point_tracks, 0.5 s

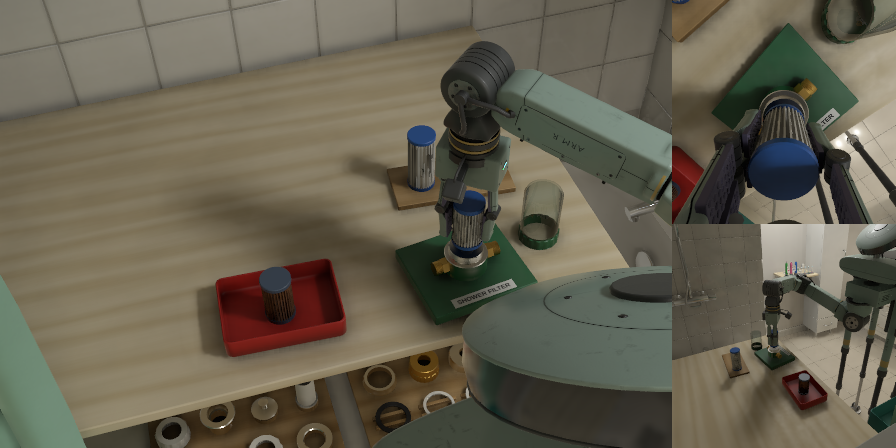R 182 -2 1246, 6 69 73, 91 27 -33, 42. Camera 1021, -6 -69 -72
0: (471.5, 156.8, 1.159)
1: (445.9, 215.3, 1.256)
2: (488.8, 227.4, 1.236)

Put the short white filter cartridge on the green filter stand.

0: (470.4, 169.1, 1.175)
1: (448.3, 227.0, 1.270)
2: (484.5, 237.3, 1.253)
